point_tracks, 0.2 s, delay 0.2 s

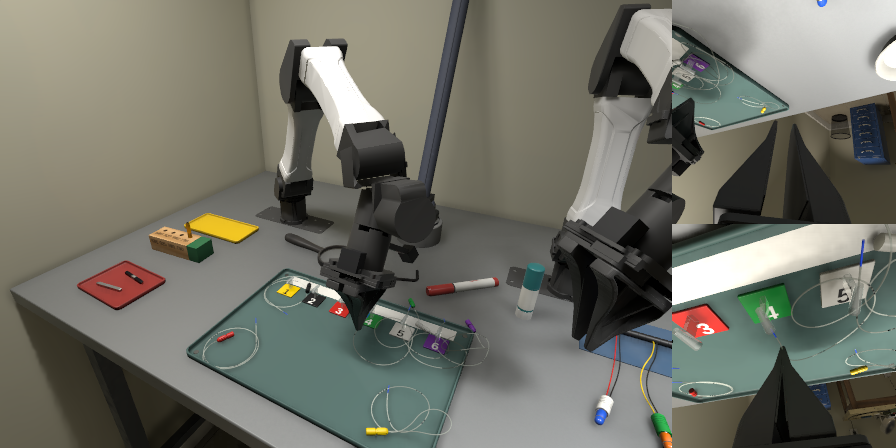R 36 149 576, -25 97 5, 84 24 -49, 0. L 268 119 405, -57 79 24, 21 42 -88, 14. Camera 422, -1 -89 -46
0: (379.4, 244.9, 0.569)
1: (353.4, 319.4, 0.580)
2: (364.9, 324.3, 0.571)
10: (676.3, 247.7, 0.376)
11: (600.8, 346.5, 0.391)
12: (575.4, 324.6, 0.420)

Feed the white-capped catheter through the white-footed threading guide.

0: (382.1, 241.7, 0.576)
1: (356.8, 315.5, 0.588)
2: (368.4, 320.1, 0.578)
